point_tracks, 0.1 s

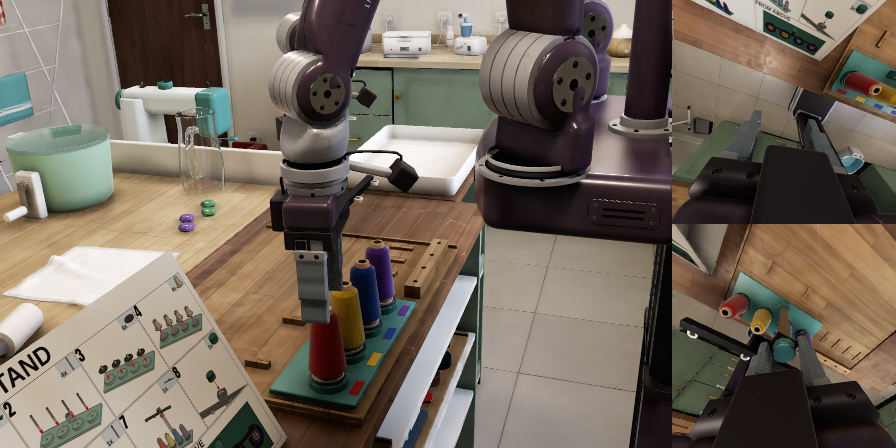R -34 -54 1118, 6 92 39, -36 -34 87, 39. L -14 76 795, 5 92 38, 19 -38 90, 62. Base. Camera 650, -4 -93 -38
0: (307.1, 109.4, 1.072)
1: (319.5, 193.4, 1.092)
2: (306.2, 181.7, 1.144)
10: (315.3, 188.4, 0.749)
11: (329.4, 276.5, 0.832)
12: (313.4, 312.8, 0.757)
base: (0.000, 0.000, 0.000)

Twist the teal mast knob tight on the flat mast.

0: (307.8, 109.6, 1.072)
1: (327.8, 191.5, 1.099)
2: (299.2, 184.0, 1.137)
10: (315.7, 188.2, 0.749)
11: (329.7, 276.4, 0.832)
12: (313.7, 312.6, 0.757)
